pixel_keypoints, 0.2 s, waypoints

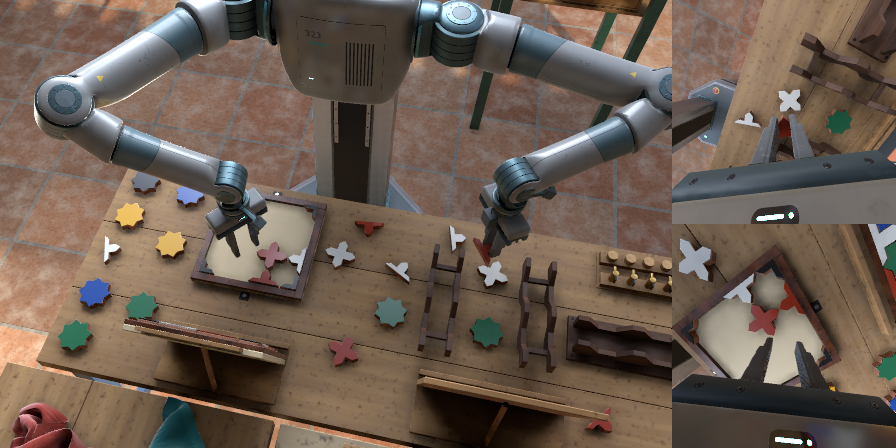R -216 51 1564, 1 53 85, -81 50 -30, 42. L 355 52 1498, 2 53 85, 35 79 -50, 21. Base. Camera 1429, -1 -53 -85

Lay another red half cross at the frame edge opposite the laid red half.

R386488502406523500382535504 L631502493624552495621536492 B500500500
